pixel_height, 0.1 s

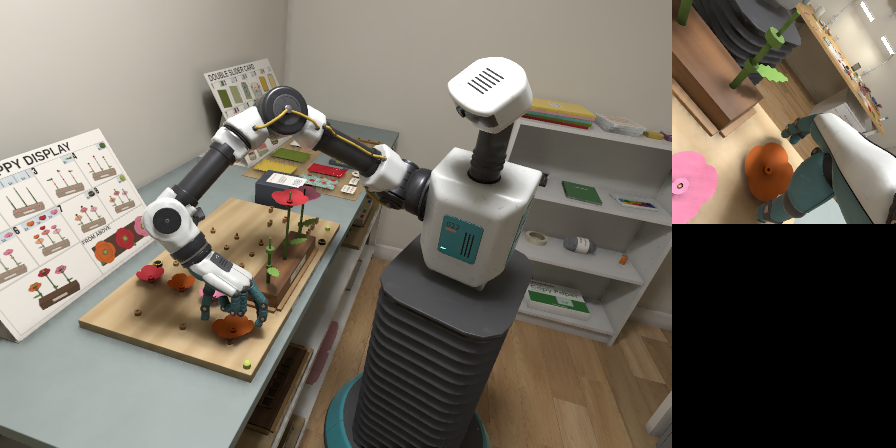R -135 559 602, 5 99 -14, 100 -5 -3, 88, tips 15 -5 124, 24 99 125, 6 98 125, -10 40 66, -21 39 60. Base. Camera 618, 6 49 87, 99 -11 0

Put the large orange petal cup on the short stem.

R232320046500500500501t500500500i500500500m500500500r500500500l501500500 B500500500
